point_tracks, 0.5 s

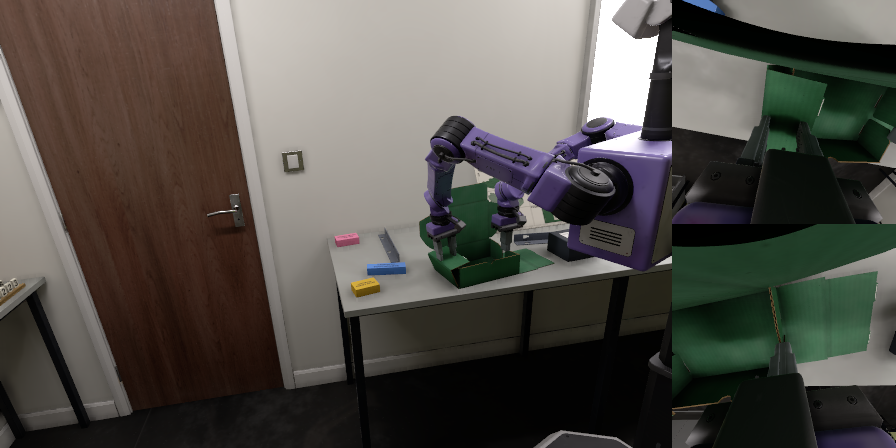R 599 80 1397, 9 93 35, 96 -18 23, 0. L 374 101 1341, 23 89 38, 93 -32 18, 40. Base. Camera 695, -10 -93 -35
0: (506.8, 213.8, 1.354)
1: (502.1, 246.2, 1.394)
2: (506.9, 245.2, 1.399)
10: (440.8, 221.2, 1.295)
11: (453.1, 249.9, 1.347)
12: (437.5, 255.8, 1.336)
base: (0.000, 0.000, 0.000)

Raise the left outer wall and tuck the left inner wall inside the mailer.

0: (506.6, 217.7, 1.361)
1: (502.3, 249.8, 1.401)
2: (507.1, 248.7, 1.406)
10: (433.5, 227.9, 1.298)
11: (453.9, 251.5, 1.352)
12: (430.6, 263.5, 1.340)
